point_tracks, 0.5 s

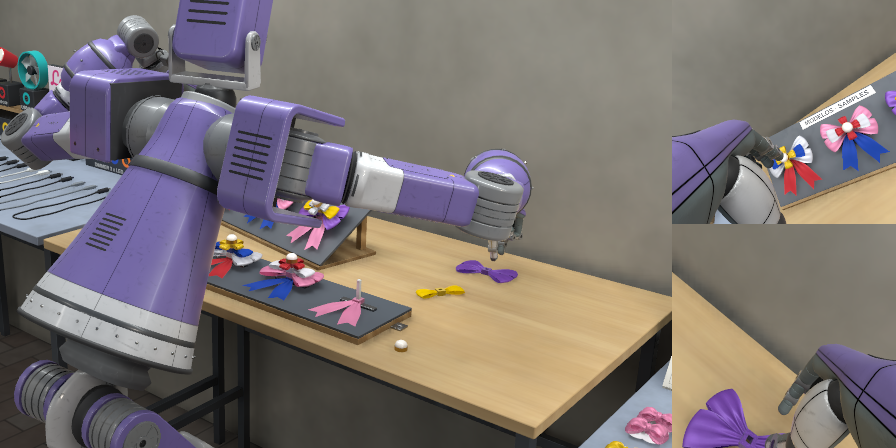R 328 55 1884, -3 95 32, 53 -26 81, 13, tips 15 27 124, 15 65 126, 6 44 74, -10 40 66. L -324 -210 1986, -3 95 32, -62 23 -75, 96, tips 15 12 123, 21 -106 124, 4 -106 125, -13 -107 122. Base. Camera 690, 3 -95 -32
0: (502.0, 193.3, 1.846)
1: (493.8, 252.3, 1.871)
2: (500.0, 247.8, 1.897)
3: (0.015, 0.027, 0.124)
4: (0.015, 0.065, 0.126)
5: (0.006, 0.044, 0.074)
6: (-0.010, 0.040, 0.066)
10: (182.1, 68.3, 1.948)
11: (162.9, 128.8, 1.943)
12: (203.3, 120.5, 2.029)
13: (0.015, 0.012, 0.123)
14: (0.021, -0.106, 0.124)
15: (0.004, -0.106, 0.125)
16: (-0.013, -0.107, 0.122)
base: (0.000, 0.000, 0.000)

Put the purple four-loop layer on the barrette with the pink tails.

0: (497.3, 196.5, 1.847)
1: (488.9, 255.3, 1.872)
2: (495.5, 250.9, 1.898)
3: (0.015, 0.028, 0.124)
4: (0.015, 0.066, 0.126)
10: (182.1, 68.3, 1.948)
11: (162.9, 128.8, 1.942)
12: (203.2, 120.5, 2.029)
